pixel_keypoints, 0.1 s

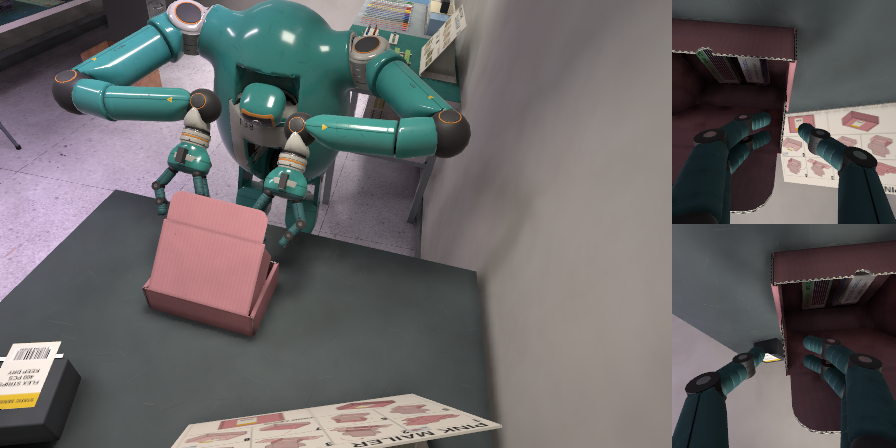R -342 -26 830, -26 97 -1, 96 25 -11, 42, tips 0 -30 146, 12 29 146, -12 29 146. L -133 28 814, -25 97 -2, 97 25 -7, 30, tips 0 24 145, 12 -23 146, -12 -23 146. Base. Camera 1558, 12 -72 -68

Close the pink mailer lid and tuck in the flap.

R350389503324464503348474504t500500500i500499500m500499500 L459430500454516501435508500t500500500i500500500m500500500 B500500500
